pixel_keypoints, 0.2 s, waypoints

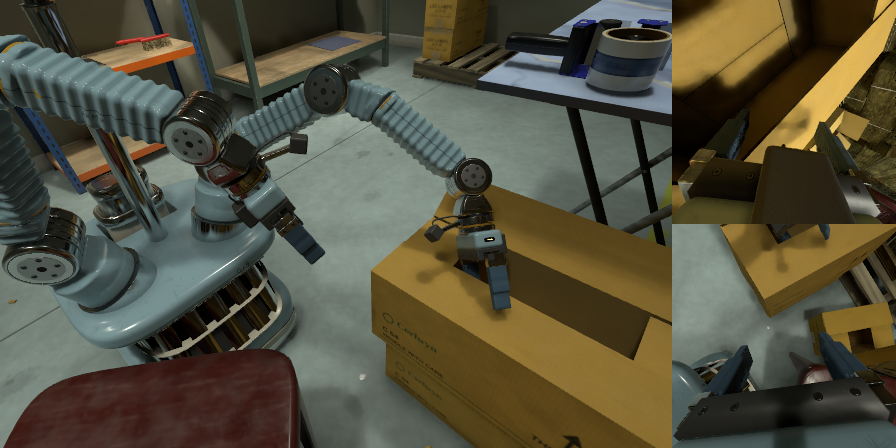R -54 22 579, 52 64 57, 39 42 -82, 94. L 280 137 666, 14 99 -7, 4 -8 -100, 94. Camera 983, -7 -77 -64

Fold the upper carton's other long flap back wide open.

R418441500 L640497475
